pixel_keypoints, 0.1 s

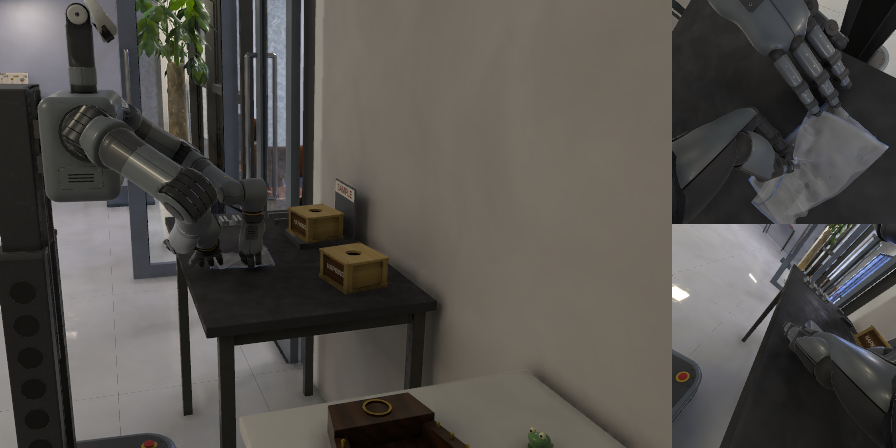R -359 165 1817, 4 95 31, -15 -30 94, 28, tips 58 103 74, 33 143 96, 6 153 101, -22 144 97. L -260 106 1937, -5 59 80, -2 -81 59, 0, tips 15 -38 124, 24 -50 125, 6 -51 125, -13 -48 121. Base. Camera 1460, 2 -96 -26

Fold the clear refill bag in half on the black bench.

R365528501370593503370585498t500500500i500500501m500500500r500500500 L410517500t504477491i499514494m500507496r500499499 B500500500
